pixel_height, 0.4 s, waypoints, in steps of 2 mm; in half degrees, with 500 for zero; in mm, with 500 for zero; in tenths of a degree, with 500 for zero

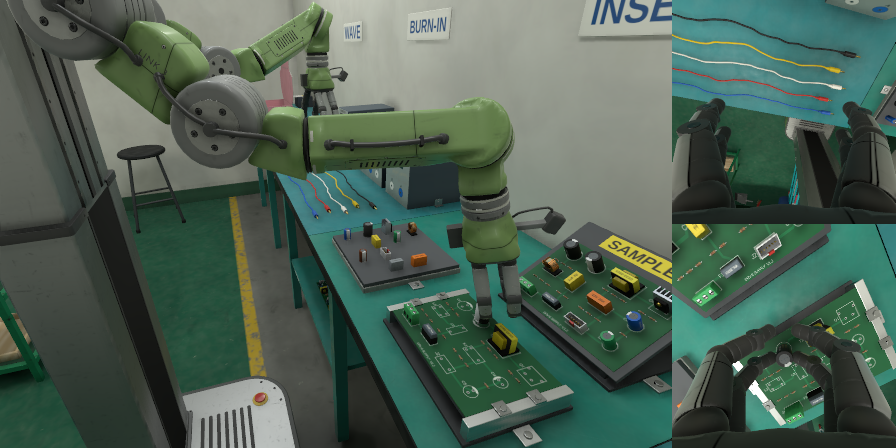R 228 354 439, 23 97 -6, -24 0 -97, 17, tips 18 -16 146, 18 16 146, -18 17 147, -18 -17 147. L -52 211 1074, -1 100 0, 46 0 -89, 126, tips 18 74 147, 18 -74 147, -18 -74 147, -18 74 147. Base. Camera 1227, -1 44 90, 100 3 0

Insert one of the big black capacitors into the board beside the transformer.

R495304434500499500499t500500500i500500500m500493498r500507498 L319123508499501499500 B500500500
